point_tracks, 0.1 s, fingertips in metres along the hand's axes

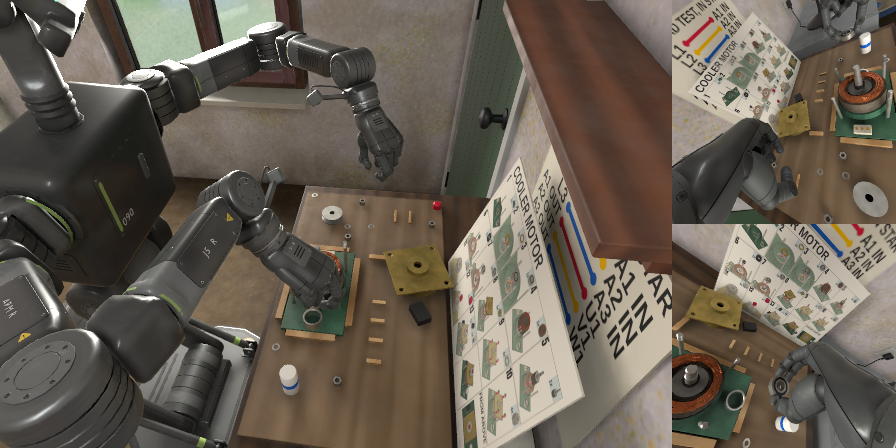R -37 120 718, 2 71 70, 95 21 -24, 24, tips 15 27 124, 25 66 125, 7 66 125, -10 42 56, -22 41 51. L 82 -106 928, 3 71 70, -53 -59 62, 11, tips 17 -28 106, 17 -65 108, 6 -43 74, -10 -40 66, -21 -39 59. Base. Camera 744, -3 -71 -70
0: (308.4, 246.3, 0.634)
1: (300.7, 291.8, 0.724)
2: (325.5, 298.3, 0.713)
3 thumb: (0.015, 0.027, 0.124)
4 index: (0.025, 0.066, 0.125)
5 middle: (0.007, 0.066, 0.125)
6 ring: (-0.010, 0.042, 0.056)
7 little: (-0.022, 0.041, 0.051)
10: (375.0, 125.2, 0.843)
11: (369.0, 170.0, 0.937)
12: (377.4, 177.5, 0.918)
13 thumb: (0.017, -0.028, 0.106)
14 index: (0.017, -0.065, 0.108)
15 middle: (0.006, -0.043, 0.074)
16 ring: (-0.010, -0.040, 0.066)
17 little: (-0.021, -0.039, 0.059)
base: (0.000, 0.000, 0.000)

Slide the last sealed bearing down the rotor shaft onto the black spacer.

0: (311.7, 212.3, 0.660)
1: (308.4, 261.2, 0.747)
2: (324.4, 265.0, 0.740)
3 thumb: (0.018, 0.058, 0.111)
4 index: (0.022, 0.049, 0.119)
5 middle: (0.006, 0.049, 0.117)
7 little: (-0.021, 0.041, 0.052)
10: (375.0, 125.1, 0.844)
11: (368.9, 169.9, 0.938)
12: (377.4, 177.4, 0.918)
14 index: (0.017, -0.066, 0.108)
